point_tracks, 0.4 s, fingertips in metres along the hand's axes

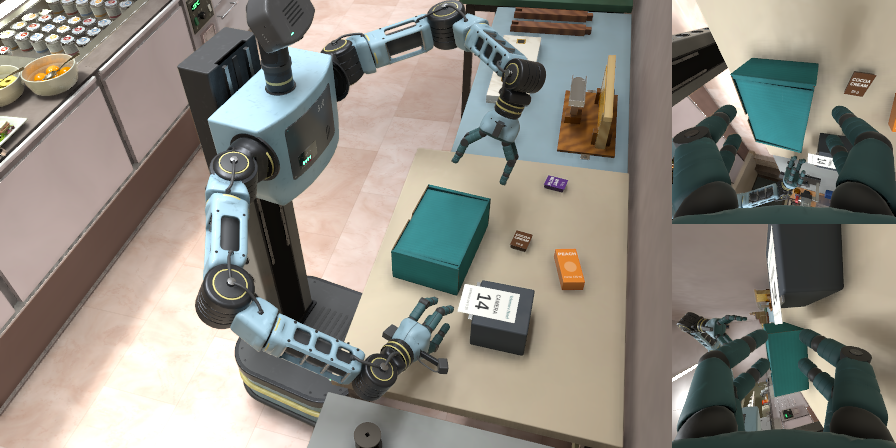R 208 185 1298, 63 -41 66, -6 82 57, 32, tips 19 -24 131, 19 24 131, -19 24 131, -19 -24 131. L 332 -132 1457, -28 81 52, 88 43 -20, 99, tips 18 58 131, 19 -58 131, -19 -58 131, -19 58 131. Base. Camera 1937, -10 -71 -70
0: (404.5, 346.3, 1.219)
1: (439.7, 305.0, 1.283)
2: (435.8, 323.8, 1.312)
3 thumb: (0.019, -0.024, 0.131)
4 index: (0.019, 0.024, 0.131)
5 middle: (-0.019, 0.024, 0.131)
6 ring: (-0.019, -0.024, 0.131)
10: (502.8, 117.9, 1.395)
11: (505.2, 175.9, 1.445)
12: (456.8, 154.1, 1.469)
13 thumb: (0.018, 0.058, 0.131)
14 index: (0.019, -0.058, 0.131)
15 middle: (-0.019, -0.058, 0.131)
16 ring: (-0.019, 0.058, 0.131)
base: (0.000, 0.000, 0.000)

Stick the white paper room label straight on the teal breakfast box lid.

0: (405.1, 347.3, 1.221)
1: (440.4, 305.4, 1.284)
2: (437.1, 324.3, 1.313)
3 thumb: (0.019, -0.025, 0.131)
10: (503.1, 117.7, 1.395)
11: (505.3, 175.8, 1.446)
12: (456.9, 153.8, 1.469)
13 thumb: (0.018, 0.057, 0.131)
